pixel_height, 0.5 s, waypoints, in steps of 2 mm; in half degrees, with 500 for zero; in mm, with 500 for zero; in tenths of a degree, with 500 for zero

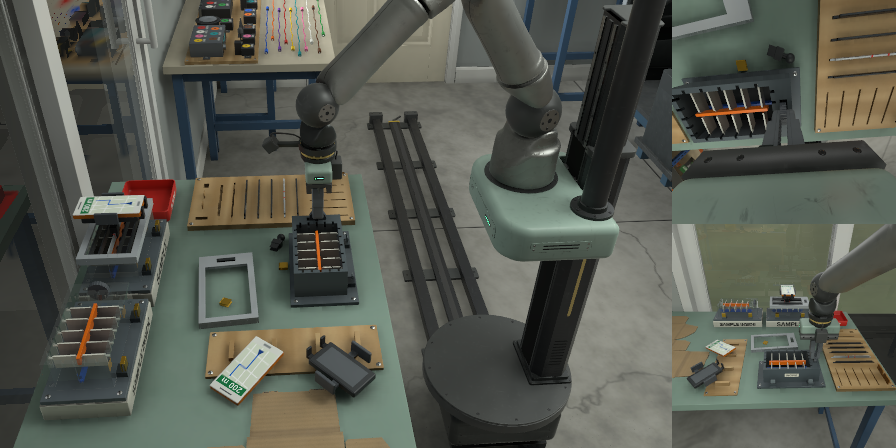R -29 739 1076, -1 100 0, -7 0 100, 8. Base. Camera 1674, 1 58 81, 100 -1 0

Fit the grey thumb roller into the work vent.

R317210466500500499492 B500500500
